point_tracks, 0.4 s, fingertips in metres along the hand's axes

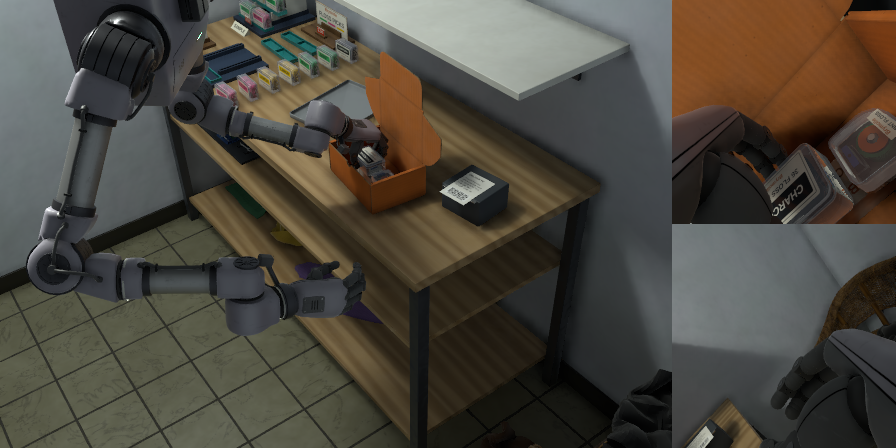R 17 85 1485, 39 -38 84, 92 20 -33, 26, tips 15 27 124, 22 67 126, 5 67 125, -13 67 122, -32 68 110. L 87 -170 2035, 10 62 78, -88 42 -21, 53, tips 15 -11 124, 23 -79 125, 5 -79 125, -14 -80 122, -34 -73 110. Base. Camera 1205, -6 -77 -63
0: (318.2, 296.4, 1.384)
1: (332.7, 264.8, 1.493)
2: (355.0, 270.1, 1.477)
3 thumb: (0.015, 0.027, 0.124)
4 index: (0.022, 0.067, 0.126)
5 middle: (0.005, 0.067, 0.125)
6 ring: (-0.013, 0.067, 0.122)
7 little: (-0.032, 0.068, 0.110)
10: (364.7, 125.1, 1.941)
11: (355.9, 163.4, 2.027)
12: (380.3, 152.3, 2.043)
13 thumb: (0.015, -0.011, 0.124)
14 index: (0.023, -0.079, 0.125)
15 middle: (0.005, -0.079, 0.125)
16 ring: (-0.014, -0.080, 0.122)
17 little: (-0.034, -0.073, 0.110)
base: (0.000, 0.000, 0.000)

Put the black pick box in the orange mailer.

0: (318.2, 296.4, 1.384)
1: (332.7, 264.8, 1.493)
2: (354.9, 270.1, 1.477)
3 thumb: (0.015, 0.026, 0.124)
10: (364.7, 127.2, 1.945)
11: (355.6, 165.5, 2.031)
12: (380.7, 154.1, 2.047)
13 thumb: (0.015, -0.010, 0.124)
14 index: (0.023, -0.080, 0.125)
15 middle: (0.005, -0.080, 0.125)
16 ring: (-0.014, -0.081, 0.122)
17 little: (-0.034, -0.075, 0.110)
